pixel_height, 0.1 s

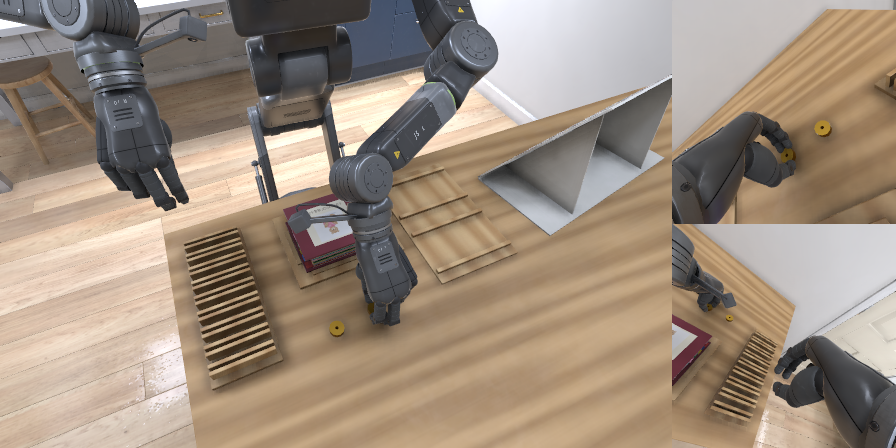R -226 358 340, 0 100 0, 32 0 -95, 10, tips 15 34 124, 24 59 125, 7 59 125, -10 40 66, -22 39 60. L 63 549 256, 1 100 -2, -39 2 92, 17, tips 15 -31 124, 24 -62 125, 6 -63 125, -10 -40 59, -20 -38 55. Base. Camera 556, 0 79 62, 100 0 0

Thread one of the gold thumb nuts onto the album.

R174190197500500500499t501500500m500501500r500500500l500499499 L375302017500500500485t500492498i499503499m500506498r500500500l500499500 B500500500
